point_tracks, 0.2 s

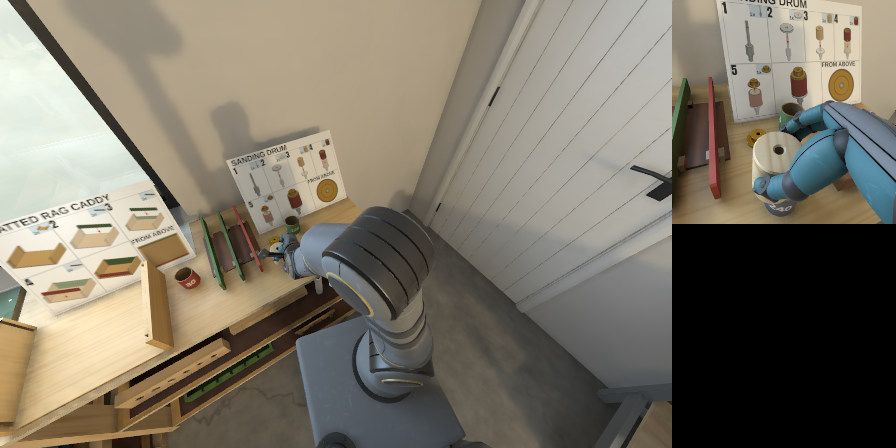R -178 83 698, -60 42 68, 19 -75 63, 41, tips 13 10 104, 20 63 105, 6 64 105. Base. Camera 726, 0 -64 -77
0: (296.4, 234.6, 0.617)
1: (274.4, 257.8, 0.679)
2: (281.2, 241.7, 0.717)
3: (0.013, 0.010, 0.104)
4: (0.020, 0.063, 0.105)
5: (0.006, 0.064, 0.105)
base: (0.000, 0.000, 0.000)

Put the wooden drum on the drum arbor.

0: (315.6, 214.9, 0.620)
1: (292.8, 237.8, 0.688)
2: (297.2, 226.5, 0.717)
3: (0.014, 0.031, 0.101)
4: (0.019, 0.053, 0.103)
5: (0.005, 0.053, 0.102)
